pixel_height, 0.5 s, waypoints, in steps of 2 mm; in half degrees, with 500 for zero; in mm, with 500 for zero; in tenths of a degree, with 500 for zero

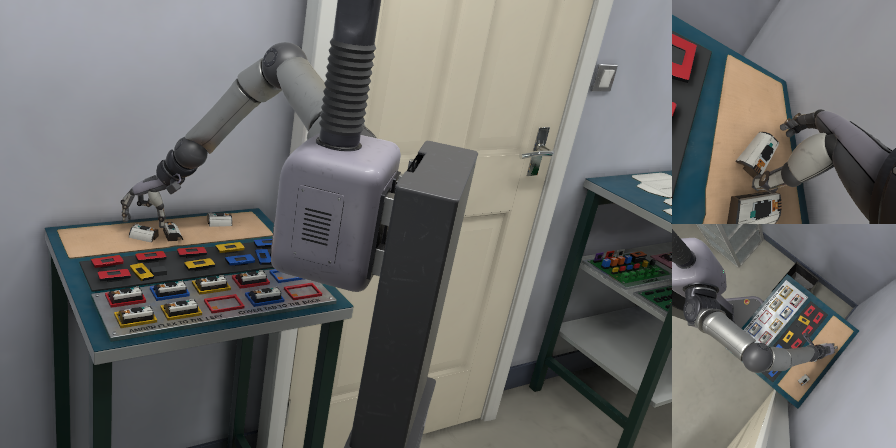R -335 734 1505, 0 100 0, -98 0 20, 70, tips 13 -2 105, 20 80 106, 5 80 105, -8 34 55. Base. Camera 1626, 6 41 91, 99 -13 0

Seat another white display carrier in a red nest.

R143222443500499500493t500505500i500496500m500496500r500500500 B500500500
